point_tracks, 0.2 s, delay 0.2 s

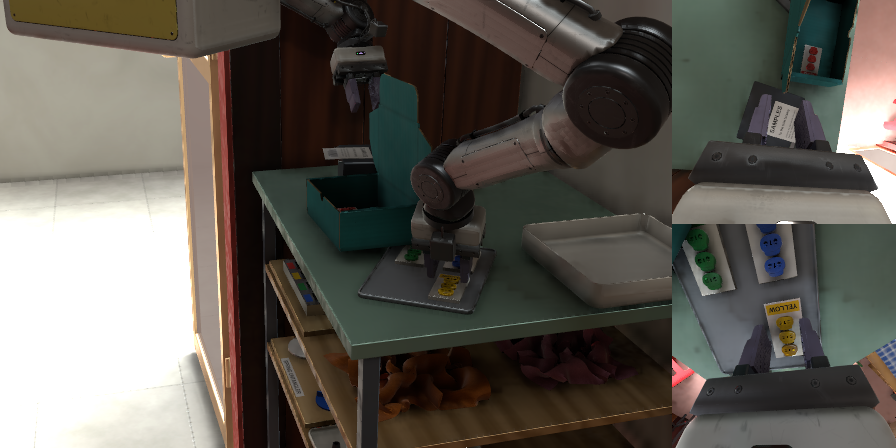R 165 61 1254, 11 73 67, 95 13 -29, 37. L 56 -228 1607, 17 94 -30, -97 10 -24, 31. Base. Camera 563, 1 -93 -37
0: (446.9, 203.3, 1.173)
1: (429.3, 262.1, 1.262)
2: (468.3, 267.7, 1.245)
10: (353.4, 44.2, 1.643)
11: (351.6, 101.5, 1.601)
12: (378.1, 99.7, 1.613)
base: (0.000, 0.000, 0.000)

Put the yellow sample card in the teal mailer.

0: (446.8, 212.1, 1.182)
1: (437.9, 271.1, 1.268)
2: (459.1, 274.2, 1.258)
10: (353.4, 44.3, 1.643)
11: (351.6, 101.5, 1.600)
12: (378.1, 99.7, 1.613)
